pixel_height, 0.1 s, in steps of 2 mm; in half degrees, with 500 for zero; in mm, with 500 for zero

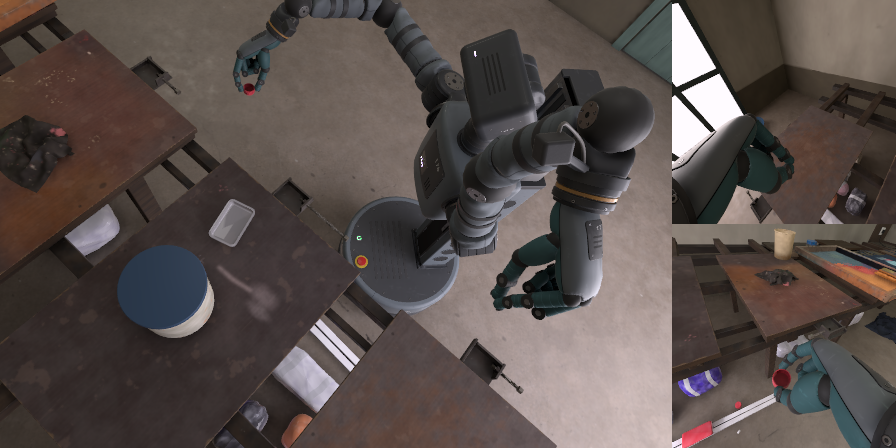R -78 885 734, 4 89 -46, -100 4 -2, 5, tips 14 40 124, 21 80 126, 5 40 64, -9 38 59, -21 38 55. L 269 466 111, -37 90 -20, -36 6 93, 0, tips 14 -39 123, 19 -49 125, 7 -43 68, -10 -41 61, -22 -40 55. Camera 1665, 13 91 38, 99 -15 0

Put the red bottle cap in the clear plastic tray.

R252089406500491500495t501503499i500498500m500500500r500501500l500500500 L503299599t500497499i499499500m500500500r500500500l500500500
